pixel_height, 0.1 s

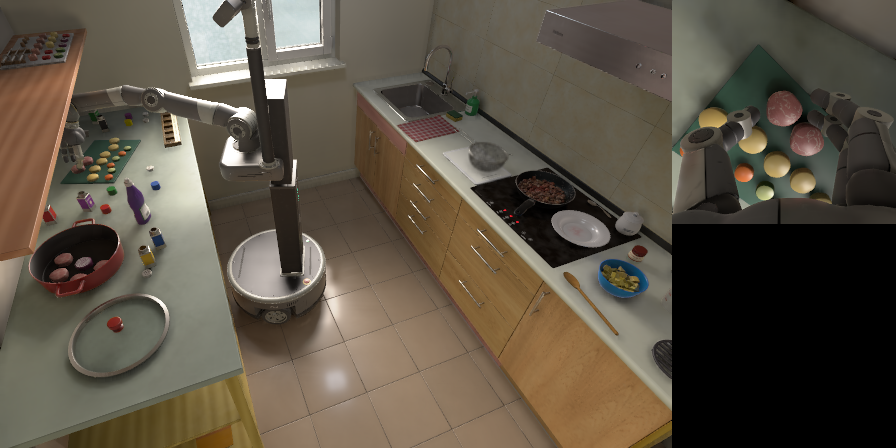R -1244 1063 1566, -21 96 -20, -68 0 74, 65, tips 0 -45 176, 30 43 178, 0 43 178, -30 125 157. Base. Camera 1122, 0 68 73, 100 0 0

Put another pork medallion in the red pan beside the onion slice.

R075161056500501500501t500500500i500500500m500500500r500500499 B500500500
